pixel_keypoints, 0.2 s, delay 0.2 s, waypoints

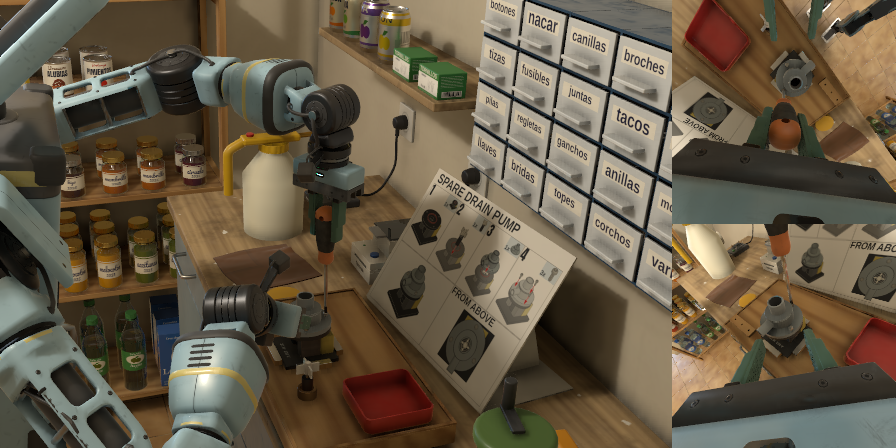R -79 151 1390, 29 15 94, 93 17 -31, 55. L -16 11 1431, -4 91 42, -80 -28 53, 33. Base. Camera 877, 3 -91 -42

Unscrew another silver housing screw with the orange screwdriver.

R422632501430632501471646501 L497409500487511488499510511 B500500500
